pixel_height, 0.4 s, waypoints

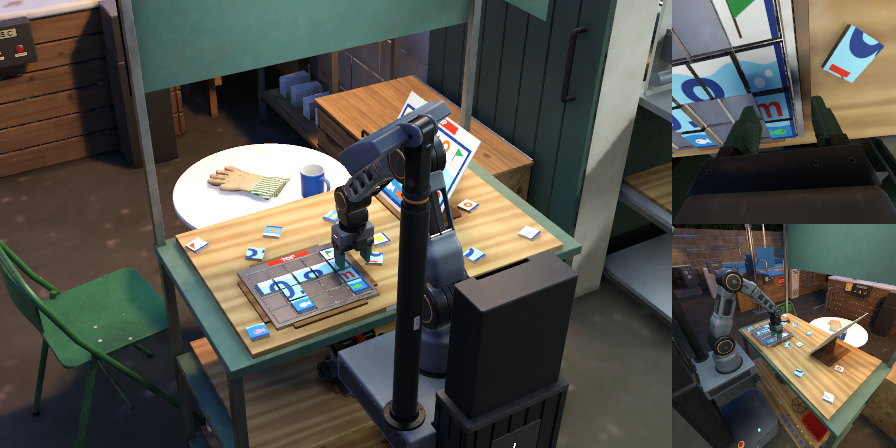R 35 1342 1781, 0 100 0, 88 0 47, 62. Base. Camera 1419, 0 57 82, 100 1 0

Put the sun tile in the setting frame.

R377227074500500500500 B500500500
